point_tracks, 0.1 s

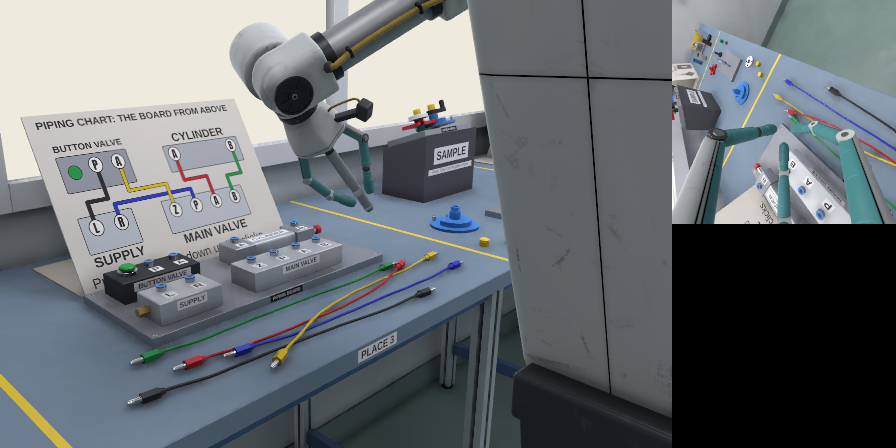R 41 -41 973, 44 56 70, -52 80 -31, 24, tips 0 -19 200, 16 9 200, -16 9 200. Base. Camera 1187, 1 -96 -29
0: (326.6, 148.0, 0.889)
1: (367.9, 186.1, 0.980)
2: (353.7, 208.2, 0.966)
3: (0.000, -0.019, 0.200)
4: (0.016, 0.009, 0.200)
5: (-0.016, 0.009, 0.200)
base: (0.000, 0.000, 0.000)

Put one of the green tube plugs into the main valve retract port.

0: (339.1, 179.4, 0.918)
1: (376.5, 214.4, 1.010)
2: (362.1, 235.9, 0.996)
